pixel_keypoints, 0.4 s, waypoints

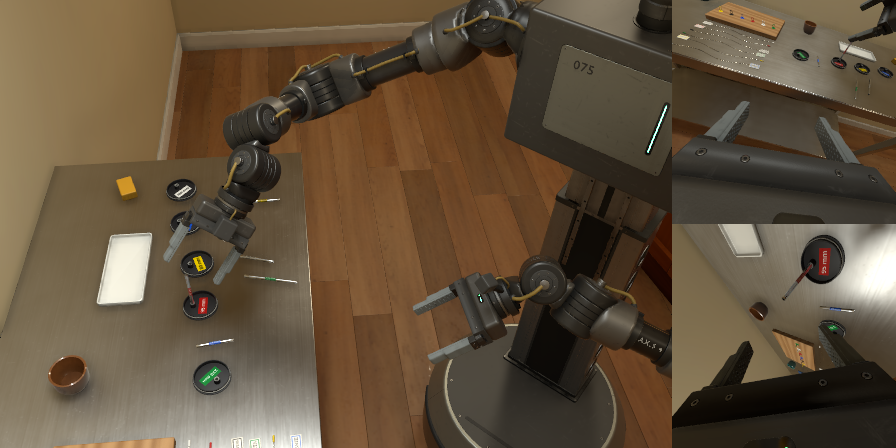R -255 76 1240, -53 84 13, 78 43 45, 92. L 158 184 1169, -86 45 25, -17 -70 70, 92. Camera 1961, -1 -70 -71

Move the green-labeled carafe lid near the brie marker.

R410530461347602447386607489 L655616499583621500599700500
